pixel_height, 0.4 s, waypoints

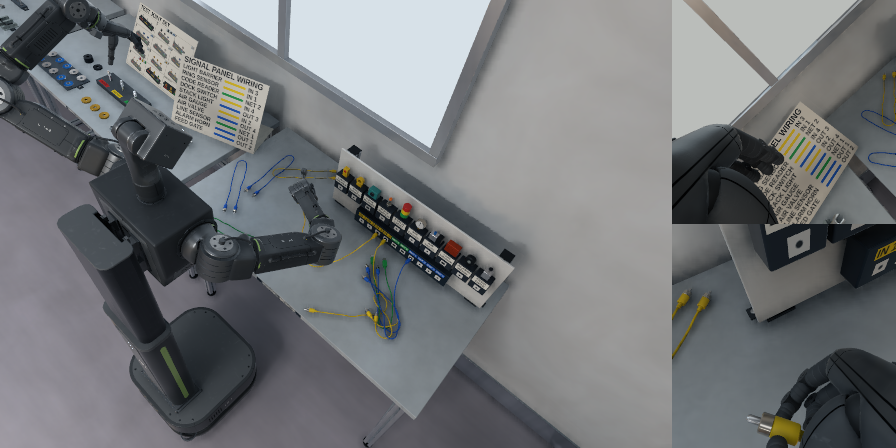R 31 1282 1082, -45 70 56, 85 52 4, 4, tips 14 25 91, 17 46 93, 6 38 54, -8 36 48, -19 35 43. L -522 803 1168, 0 100 0, -66 0 -75, 81, tips 13 10 103, 18 -89 104, 3 -90 105, -11 -90 102, -24 -88 86. Base. Camera 1390, 10 79 60, 99 -13 0

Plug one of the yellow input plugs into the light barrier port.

R313195139504543538496t501505498i500491495m500500500r500500500l501499500 B500500500
